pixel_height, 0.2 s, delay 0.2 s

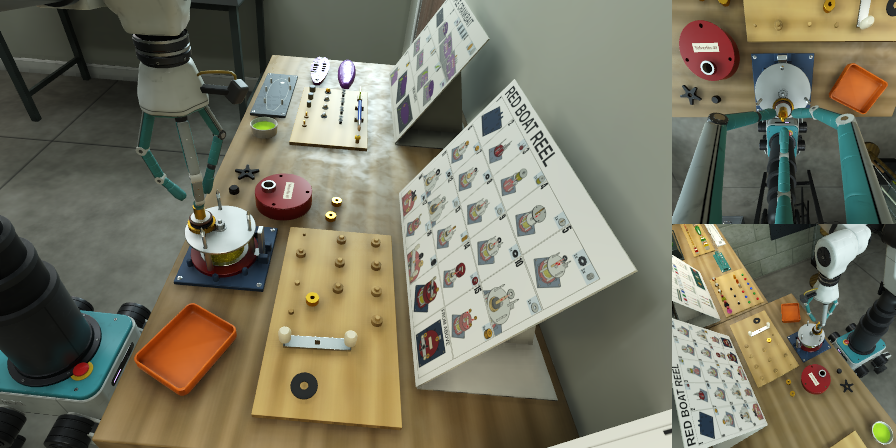R -188 395 479, -1 100 0, -55 0 -83, 28, tips 0 -21 199, 17 10 199, -17 10 199. Base. Camera 530, 4 68 73, 100 -6 0

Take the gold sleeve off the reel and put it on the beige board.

R197207107500500500501t500500500i500500500m500500500 B500500500
